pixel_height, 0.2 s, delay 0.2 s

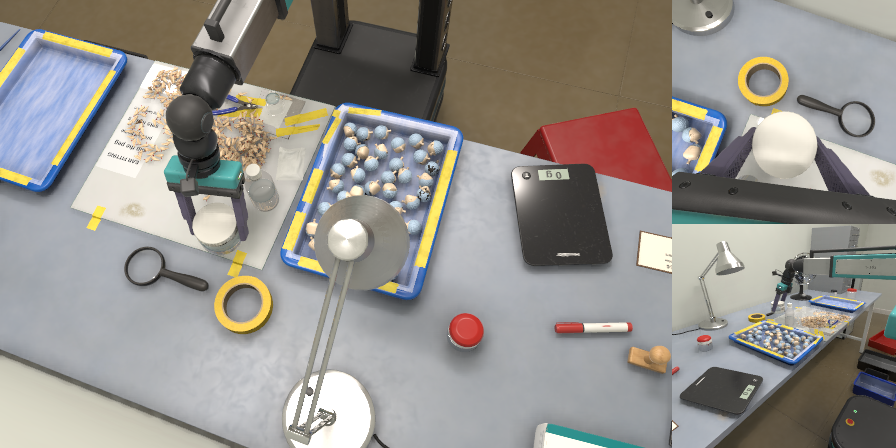R -308 992 424, -5 94 -33, -99 0 15, 89. Camera 1078, -7 92 40, 100 8 0

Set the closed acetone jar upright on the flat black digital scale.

R260224134500485499490
